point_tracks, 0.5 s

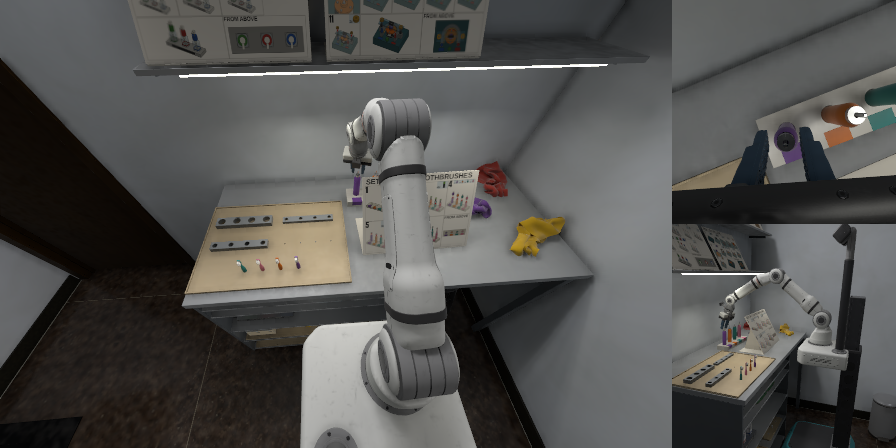R 93 -229 951, 8 34 94, 97 17 -15, 30. Base. Camera 759, 0 -63 -77
0: (357.3, 151.0, 0.839)
1: (351.2, 168.2, 0.955)
2: (362.8, 169.9, 0.948)
base: (0.000, 0.000, 0.000)

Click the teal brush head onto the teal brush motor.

0: (341.6, 152.3, 0.779)
1: (337.7, 169.7, 0.897)
2: (349.9, 171.9, 0.888)
